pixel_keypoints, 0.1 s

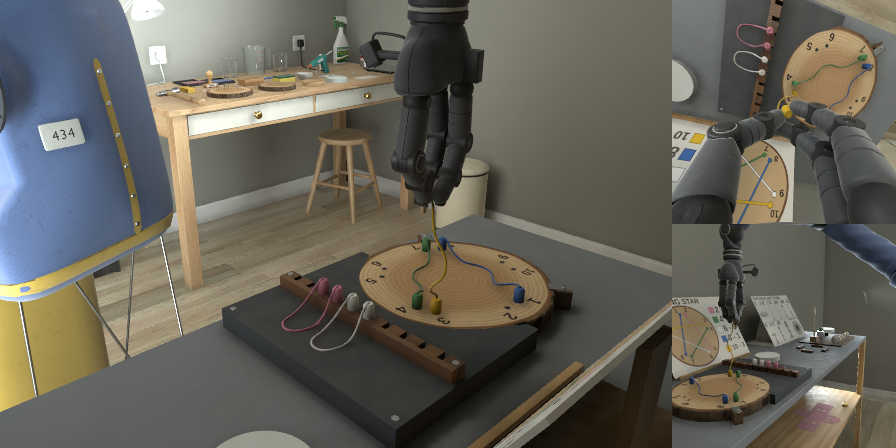R 105 -43 664, 2 90 44, 58 -37 73, 0, tips 0 -10 175, 15 17 178, -15 -1 175. Camera 397, -1 -93 -38

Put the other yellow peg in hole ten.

R634271557623426555630418554t500521489i500480492m500488493
